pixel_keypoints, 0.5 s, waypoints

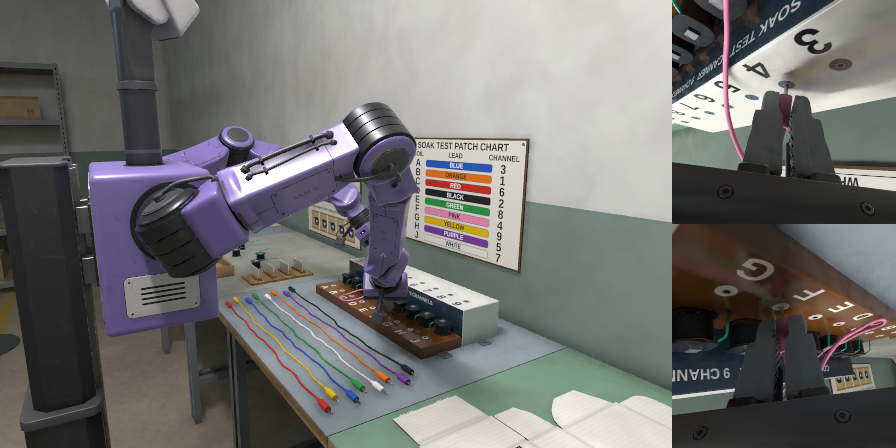R 115 190 1103, 7 55 83, -100 -1 9, 10. L 155 99 1250, 60 79 -12, 43 -19 89, 10. Base. Camera 462, -1 -98 -20

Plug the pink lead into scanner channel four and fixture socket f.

R548602505551634505543633504 L529516505557567501554569508
